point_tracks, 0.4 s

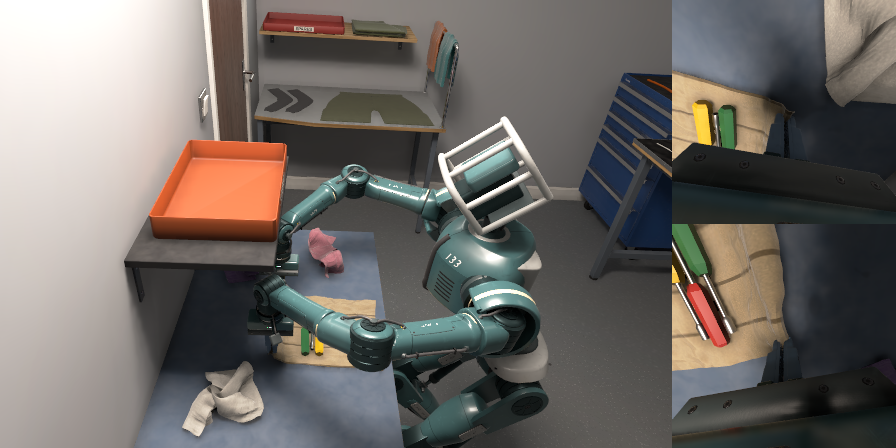R -167 199 1441, -5 87 49, -100 -4 -4, 2. L -165 319 1264, -6 79 61, -100 -4 -4, 3. Base. Camera 1028, 6 -83 -56
0: (278.2, 256.6, 1.382)
1: (282.1, 290.7, 1.442)
2: (274.6, 290.4, 1.441)
10: (270.0, 314.8, 1.191)
11: (266.7, 346.2, 1.263)
12: (275.5, 346.4, 1.264)
base: (0.000, 0.000, 0.000)

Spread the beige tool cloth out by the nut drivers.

0: (297.5, 248.2, 1.366)
1: (293.4, 282.7, 1.425)
2: (286.6, 281.5, 1.423)
10: (291.6, 305.4, 1.176)
11: (278.8, 336.6, 1.245)
12: (288.8, 337.9, 1.249)
